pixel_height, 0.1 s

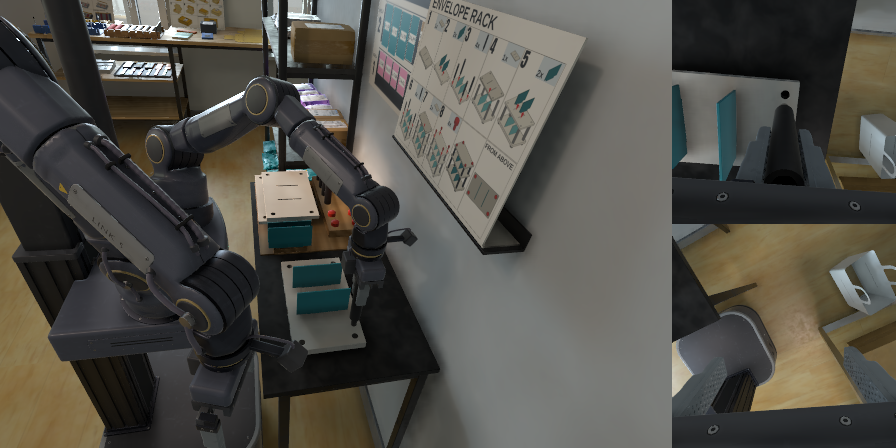R -99 531 286, 0 100 0, -14 0 -99, 110. L 102 599 572, 0 100 0, 20 1 -98, 24. Base. Camera 772, 5 59 81, 100 -9 0

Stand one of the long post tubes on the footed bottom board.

R232401241 L360301149500500500496 B500500500
